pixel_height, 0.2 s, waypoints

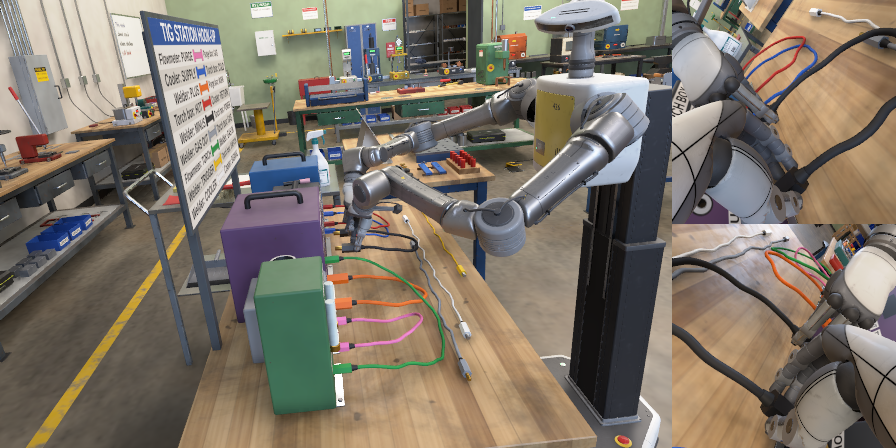R 1 565 1404, -25 97 -1, 4 0 -100, 20, tips 15 31 134, 26 66 135, 7 68 135, -11 47 60. L 8 561 1282, -29 96 -2, 4 0 -100, 20, tips 15 -31 134, 25 -67 135, 7 -68 135, -12 -47 60. Base. Camera 650, -3 36 93, 100 9 0

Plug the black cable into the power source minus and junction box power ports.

R350232074500500501486t501529489i497488496m499488495r500500500 L354247078500500501485t496474490i498512496m499511495r500501500 B500500500
